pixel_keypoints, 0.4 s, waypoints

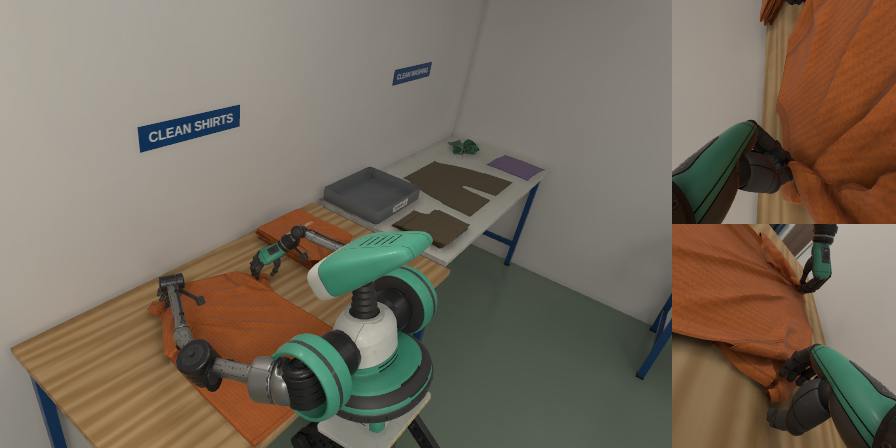R -271 194 1842, -27 74 62, -86 10 -50, 47, tips 15 16 125, 21 78 126, 3 78 125, -13 78 122, -27 80 109. L -568 268 1630, -52 70 49, -14 50 -86, 0, tips 15 -39 125, 22 -51 126, 4 -50 127, -12 -47 122, -27 -49 110. Base. Camera 1964, 11 -85 -51

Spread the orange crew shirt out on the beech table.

R435543501436574500422577503t500503500i500497500m501498500r500498500l500498500 L346582500332619500334613500t504466483i498520491m501511494r500500500l500500500 B500500500
